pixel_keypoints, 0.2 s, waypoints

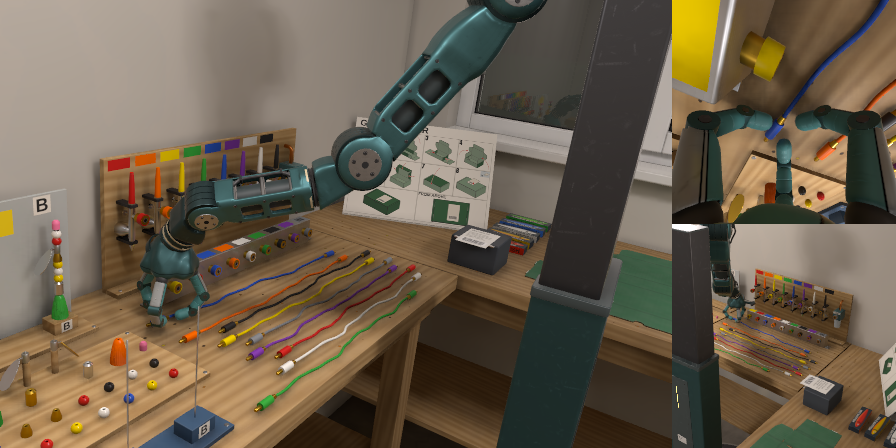R -303 172 1093, -15 95 26, 82 27 -51, 30, tips 0 -24 136, 20 12 136, -20 12 136. Base. Camera 1403, 10 -94 -32

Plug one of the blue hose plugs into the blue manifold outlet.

R335552502320638502341653500t500499500i501500500m499500500 B501500500
